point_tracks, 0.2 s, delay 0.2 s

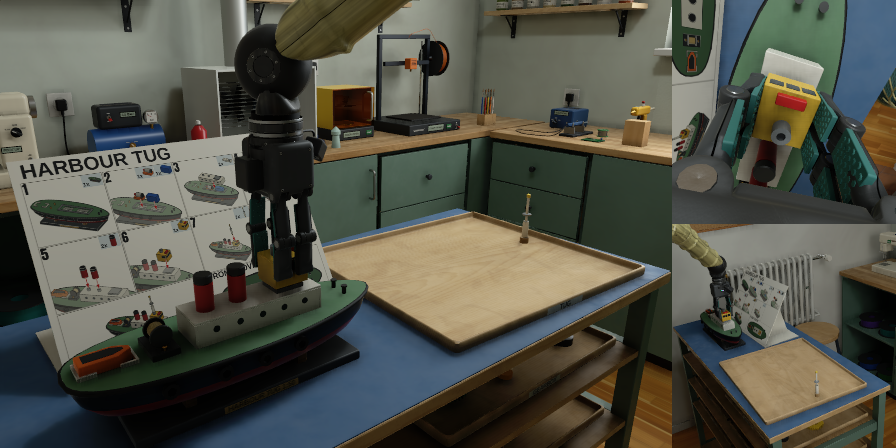R -68 40 691, 1 95 32, 60 25 -76, 42. Camera 407, -1 -95 -31
0: (276.5, 160.7, 0.653)
1: (267.9, 247.6, 0.715)
2: (293.9, 262.4, 0.668)

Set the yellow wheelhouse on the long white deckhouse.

0: (276.7, 167.6, 0.656)
1: (270.0, 254.7, 0.715)
2: (291.8, 267.4, 0.675)
